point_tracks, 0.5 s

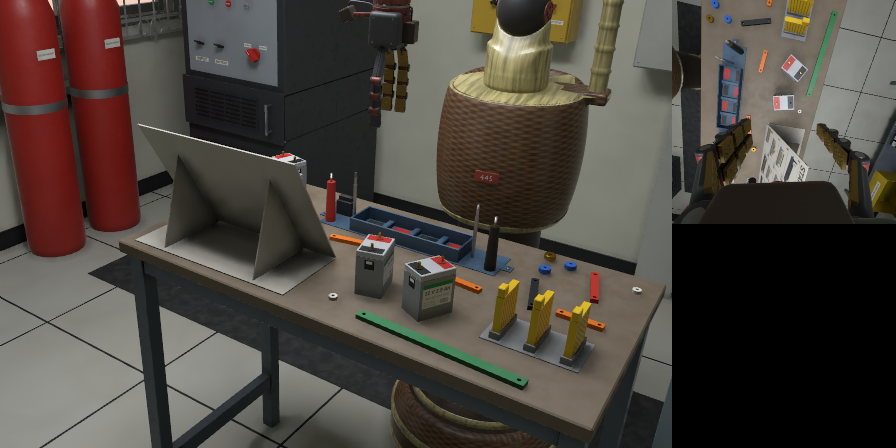R 88 -203 1260, -3 91 42, -35 38 -85, 102. Base. Camera 713, 2 -91 -42
0: (388.1, 43.8, 1.210)
1: (393.2, 103.1, 1.312)
2: (373.5, 119.7, 1.208)
base: (0.000, 0.000, 0.000)

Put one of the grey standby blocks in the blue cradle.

0: (386.3, 73.2, 1.231)
1: (391.5, 129.3, 1.333)
2: (372.0, 147.8, 1.229)
